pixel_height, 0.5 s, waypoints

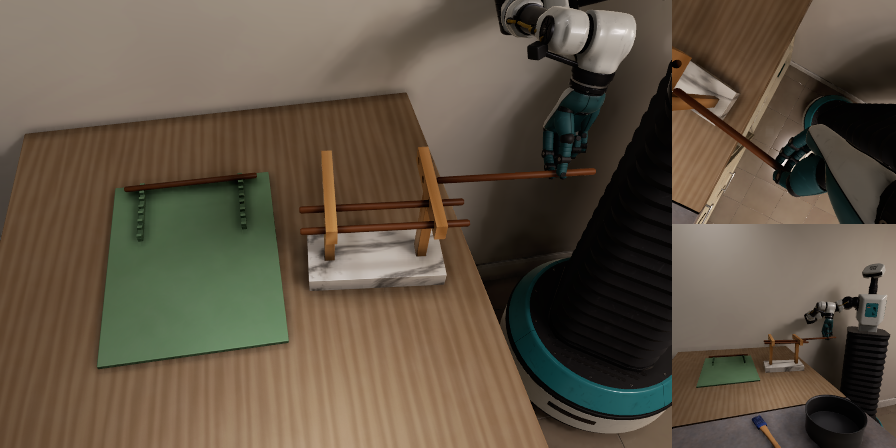R 386 724 721, -6 58 -81, -9 81 59, 6, tips 16 39 125, 22 61 126, 3 59 125, -10 40 66, -21 39 59. Base. Camera 924, 0 77 64, 100 -1 0

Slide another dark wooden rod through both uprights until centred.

R481172199501496507494t501521491i500490497m501490496r500500500l500500500 B500500500
